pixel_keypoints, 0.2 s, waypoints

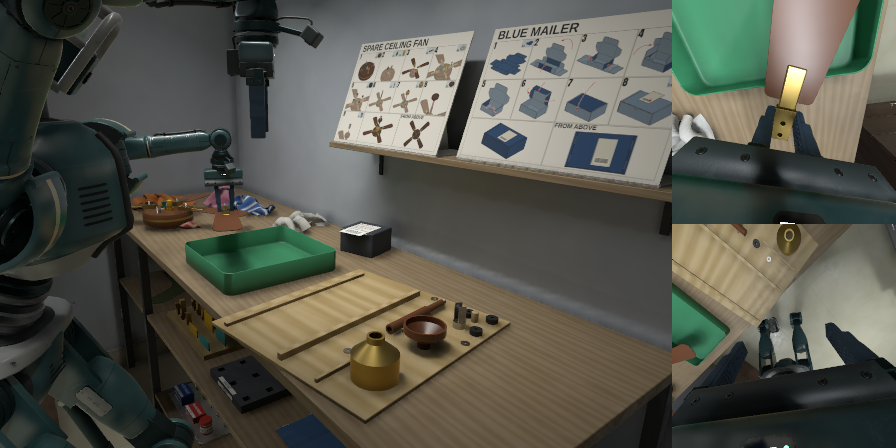R -118 -151 751, -1 96 27, 10 26 -96, 110. L -335 -48 1457, 0 96 27, -97 7 -23, 25. Base. Camera 477, 1 -96 -26

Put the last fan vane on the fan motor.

R421233500 L372412525371471527378470522 B500500500
